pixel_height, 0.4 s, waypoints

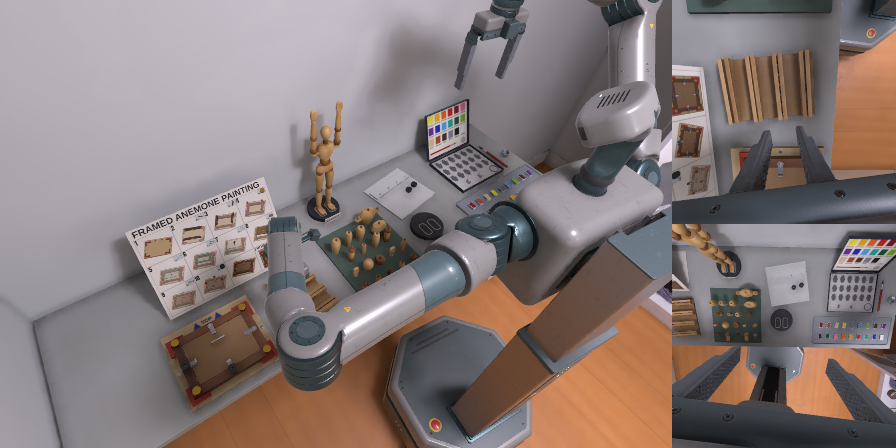R 402 532 965, 0 100 0, 89 0 46, 128. L -87 982 586, 0 100 0, 68 0 -73, 36. Base. Camera 1132, 4 76 65, 100 -5 0

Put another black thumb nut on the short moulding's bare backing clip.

R480077600 L327251150500470500500 B500500500
